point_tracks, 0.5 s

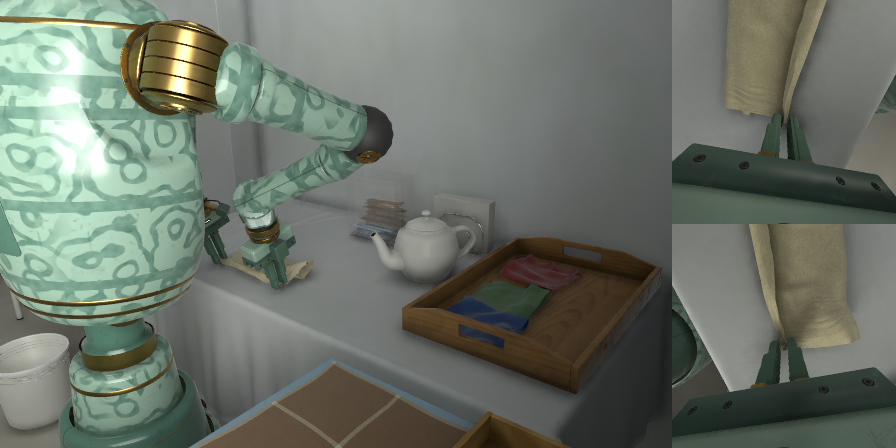R -125 123 1177, 17 83 54, 65 -50 57, 12. L -288 81 1330, 29 85 44, -64 52 -57, 10. Base. Camera 495, -5 -95 -31
0: (264.4, 234.7, 1.112)
1: (272.3, 283.7, 1.168)
2: (282.8, 275.5, 1.186)
10: (198.7, 214.2, 1.277)
11: (213.5, 259.3, 1.321)
12: (223.0, 252.5, 1.339)
base: (0.000, 0.000, 0.000)

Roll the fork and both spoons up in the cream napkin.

0: (263.6, 234.8, 1.111)
1: (272.1, 283.5, 1.167)
2: (282.2, 275.5, 1.185)
10: (198.3, 214.9, 1.275)
11: (212.9, 260.1, 1.319)
12: (222.6, 253.1, 1.337)
